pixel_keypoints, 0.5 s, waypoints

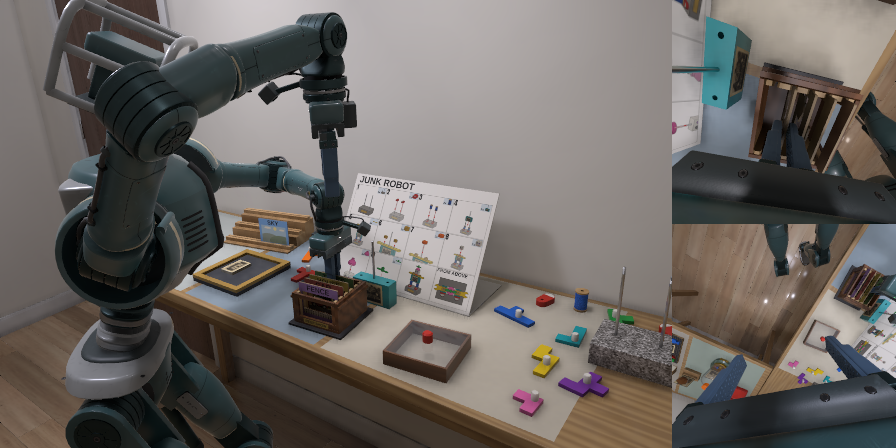R -9 -72 856, 6 93 35, -6 -35 94, 110. L -6 129 1321, 7 94 35, -55 32 -77, 9. Base. Camera 682, -6 -93 -35

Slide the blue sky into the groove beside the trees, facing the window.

R488313500 L492498495492573493500564497 B500500500
